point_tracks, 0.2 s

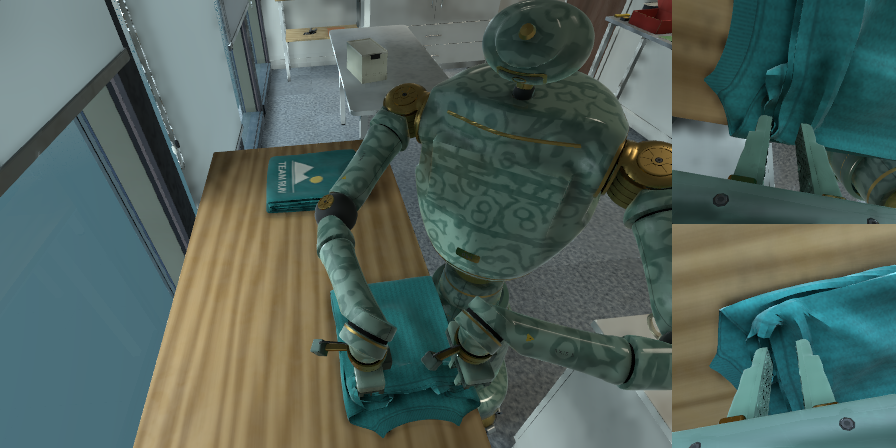R 58 314 763, 3 67 74, -12 -73 67, 23. L 248 301 769, 3 66 75, -11 -74 66, 23. Base. Camera 1617, -4 -74 -68
0: (365.5, 353.6, 0.674)
1: (365.7, 389.3, 0.748)
2: (362.0, 367.8, 0.777)
10: (470.6, 346.4, 0.680)
11: (453.3, 360.7, 0.784)
12: (460.3, 381.8, 0.755)
base: (0.000, 0.000, 0.000)

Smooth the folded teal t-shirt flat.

0: (365.1, 340.6, 0.675)
1: (366.1, 380.6, 0.744)
2: (362.4, 359.8, 0.775)
10: (466.7, 332.9, 0.681)
11: (451.4, 352.8, 0.781)
12: (458.6, 373.1, 0.750)
